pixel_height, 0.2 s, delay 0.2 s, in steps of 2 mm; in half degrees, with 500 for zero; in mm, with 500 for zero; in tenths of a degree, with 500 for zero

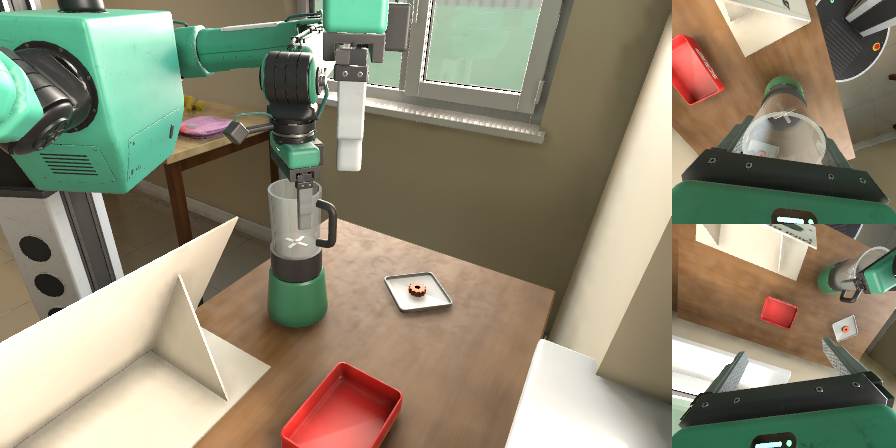R 16 116 389, 0 100 0, 5 0 100, 110. L -61 312 615, 0 100 0, -39 0 92, 87. Base. Camera 1329, 1 49 87, 100 -3 0

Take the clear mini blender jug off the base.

R348134606500500500500 L294202513500500500483 B500500500
